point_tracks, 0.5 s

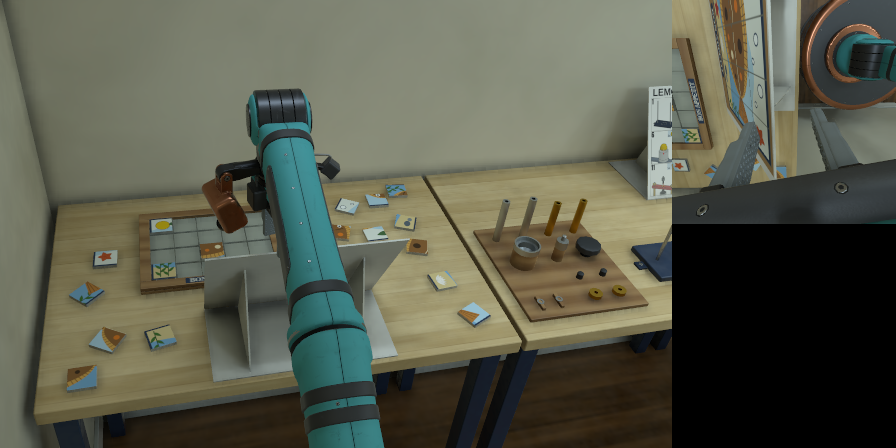R -99 24 1114, -7 79 61, 45 57 -69, 50. Base. Camera 1010, 7 -79 -61
0: (276.5, 177.1, 1.041)
1: (267.2, 225.4, 1.139)
2: (283.6, 250.4, 1.090)
base: (0.000, 0.000, 0.000)

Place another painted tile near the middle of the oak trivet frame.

0: (239.3, 165.3, 1.061)
1: (231.6, 211.1, 1.164)
2: (249.6, 240.6, 1.105)
